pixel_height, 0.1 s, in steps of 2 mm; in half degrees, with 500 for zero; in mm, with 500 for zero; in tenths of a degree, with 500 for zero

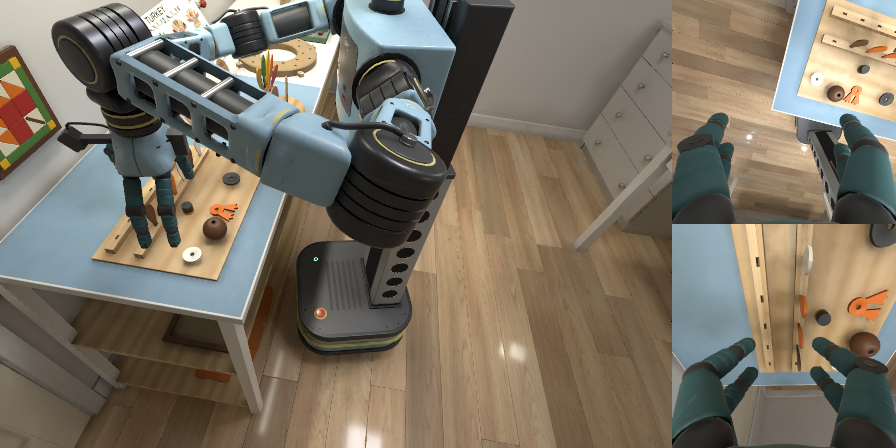R -380 554 614, -3 98 -21, 99 0 -15, 58, tips 19 -37 131, 19 37 131, -19 38 131, -19 -38 131. L -212 396 366, 0 100 0, -11 0 99, 112, tips 19 66 131, 19 -66 131, -19 -66 131, -19 66 131. Base. Camera 1468, 6 75 65, 100 -8 0

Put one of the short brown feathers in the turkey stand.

R143166457500500500501t500500500i500500500m500500500r500500500 L167200537500500500500 B500512500
